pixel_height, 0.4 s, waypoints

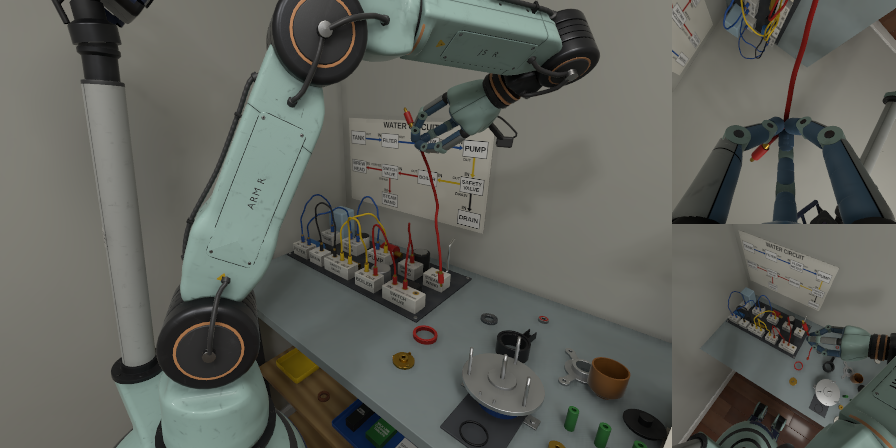R 159 111 685, -61 54 58, -68 1 -73, 2, tips 0 -8 147, 7 6 146, -6 7 147. Base. Camera 590, -2 38 93, 100 5 0

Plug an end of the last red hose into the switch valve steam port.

R421138479500500500521t500524485i475484479m524483480 B500506500
